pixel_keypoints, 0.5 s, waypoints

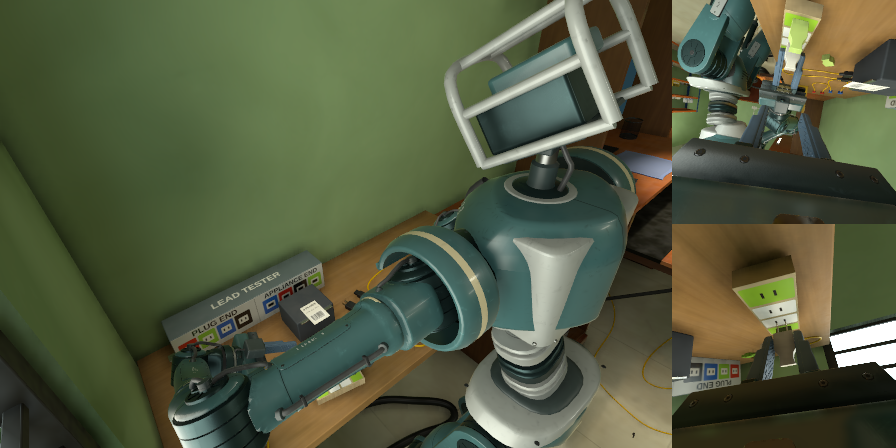R -4 346 864, -57 81 17, 42 46 -78, 27. L -88 278 775, 85 7 52, -42 -49 76, 42. Base. Camera 814, -9 -84 -54

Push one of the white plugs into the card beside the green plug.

R528665507496716494499726519 L402705500 B500500500
